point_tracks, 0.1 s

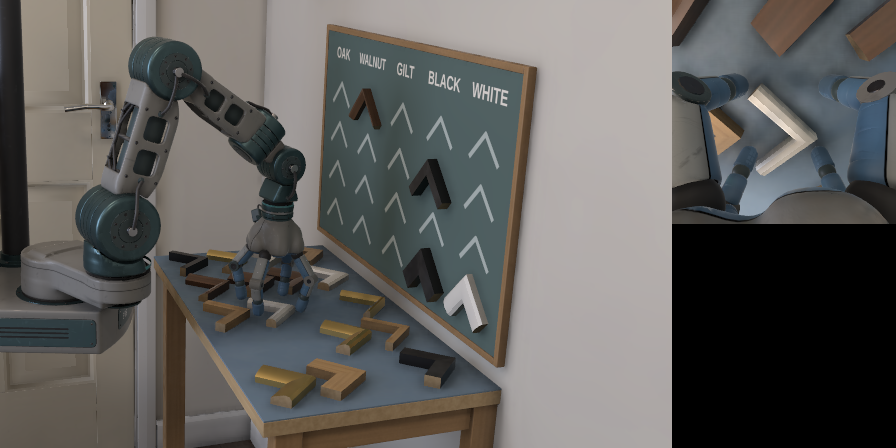R -123 139 1771, -9 96 27, 94 17 -29, 100, tips 0 -59 157, 58 0 157, 0 59 158, -58 0 157. Base. Camera 641, 5 -96 -27
0: (274.6, 236.1, 1.738)
1: (241.4, 290.4, 1.788)
2: (299.6, 302.5, 1.753)
3: (0.000, -0.059, 0.157)
4: (0.058, 0.000, 0.157)
5: (0.000, 0.059, 0.158)
6: (-0.058, 0.000, 0.157)
base: (0.000, 0.000, 0.000)

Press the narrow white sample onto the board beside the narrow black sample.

0: (274.5, 239.3, 1.740)
1: (241.6, 293.6, 1.790)
2: (299.6, 305.6, 1.755)
4: (0.059, 0.000, 0.157)
5: (0.000, 0.060, 0.158)
